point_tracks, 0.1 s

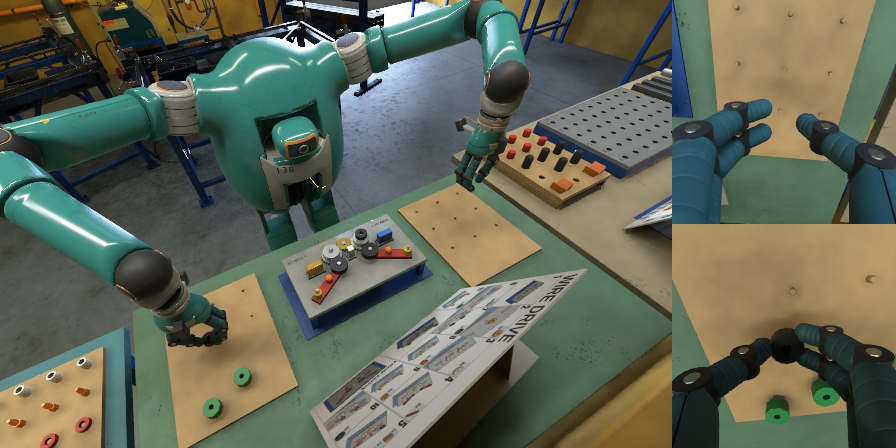R -262 231 622, 8 67 73, 93 -32 19, 17, tips 0 -17 144, 12 17 146, -12 17 146. L 331 -104 737, 8 67 74, 86 -42 29, 19, tips 0 19 145, 12 -18 147, -12 -18 147. Base. Camera 650, -7 -67 -74
0: (179.3, 309.4, 0.534)
1: (196.7, 340.6, 0.619)
2: (215.1, 333.6, 0.626)
3: (0.000, -0.017, 0.144)
4: (0.012, 0.017, 0.146)
5: (-0.012, 0.017, 0.146)
10: (487.3, 135.6, 0.648)
11: (478.9, 176.5, 0.743)
12: (466.9, 182.7, 0.731)
13: (0.000, 0.019, 0.145)
14: (0.012, -0.018, 0.147)
15: (-0.012, -0.018, 0.147)
base: (0.000, 0.000, 0.000)

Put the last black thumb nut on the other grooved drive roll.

0: (190.9, 289.8, 0.523)
1: (211.2, 324.1, 0.607)
2: (221.7, 317.3, 0.615)
3: (0.000, 0.008, 0.131)
4: (0.012, -0.004, 0.137)
5: (-0.012, -0.004, 0.137)
10: (487.4, 135.6, 0.648)
11: (479.0, 176.5, 0.743)
12: (467.1, 182.6, 0.731)
13: (0.000, 0.018, 0.145)
14: (0.012, -0.017, 0.147)
